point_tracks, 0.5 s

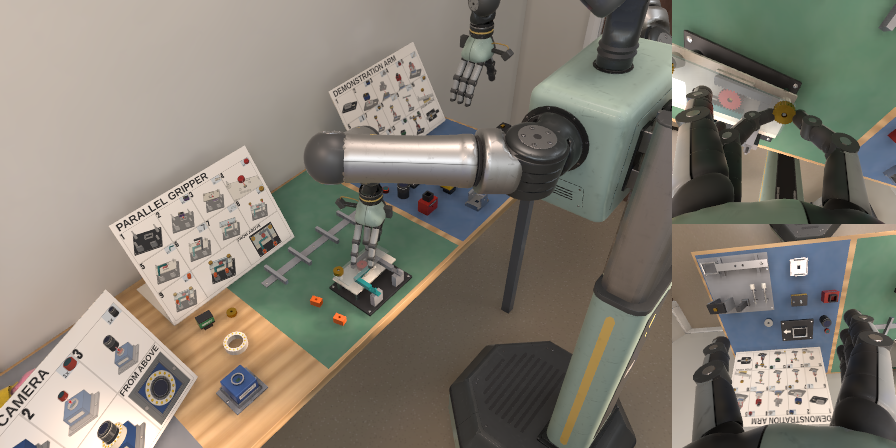R 380 -372 1482, 9 74 67, -69 53 -49, 126, tips 0 -75 145, 23 74 147, 0 74 147, -23 74 147. L 101 46 1458, 9 75 66, 42 -63 66, 17, tips 0 18 144, 23 -84 143, 0 -16 146, -23 -79 144. Base. Camera 1098, -9 -74 -67
0: (479.3, 43.3, 1.402)
1: (490.6, 74.9, 1.518)
2: (459.9, 97.0, 1.447)
3: (0.000, -0.075, 0.145)
4: (0.023, 0.074, 0.147)
5: (0.000, 0.074, 0.147)
6: (-0.023, 0.074, 0.147)
10: (370.8, 205.8, 1.379)
11: (375.5, 236.0, 1.470)
12: (370.4, 245.0, 1.445)
13: (0.000, 0.018, 0.144)
14: (0.023, -0.084, 0.143)
15: (0.000, -0.016, 0.146)
16: (-0.023, -0.079, 0.144)
base: (0.000, 0.000, 0.000)

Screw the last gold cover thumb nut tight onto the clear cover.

0: (479.2, 43.3, 1.402)
1: (490.5, 75.0, 1.518)
2: (459.8, 97.0, 1.447)
10: (370.1, 205.2, 1.380)
11: (375.3, 234.5, 1.473)
12: (369.3, 245.0, 1.445)
13: (0.000, 0.023, 0.144)
14: (0.023, -0.086, 0.142)
15: (0.000, -0.020, 0.146)
16: (-0.023, -0.082, 0.143)
